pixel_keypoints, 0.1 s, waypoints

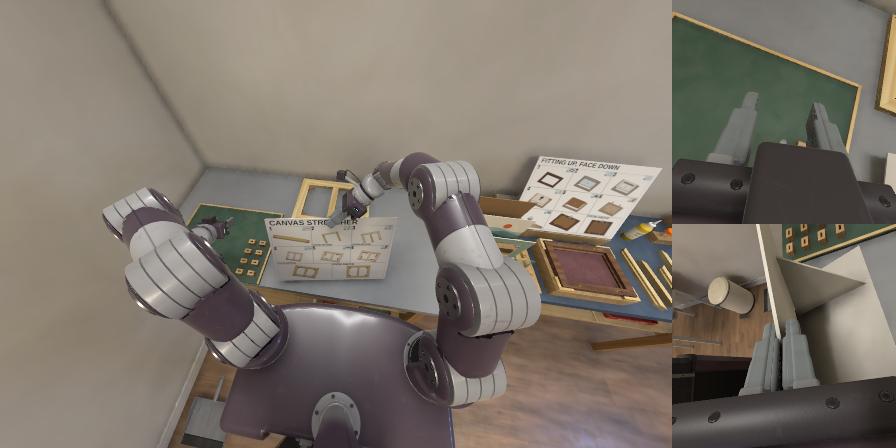R -17 -6 717, -71 58 41, 3 -56 83, 7. L -425 -8 852, -3 -31 95, 100 -5 2, 48. Base. Camera 879, 0 -56 -83

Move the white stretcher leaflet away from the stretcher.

R522460525495497529494492518 L372511500397495500379496500 B500501500
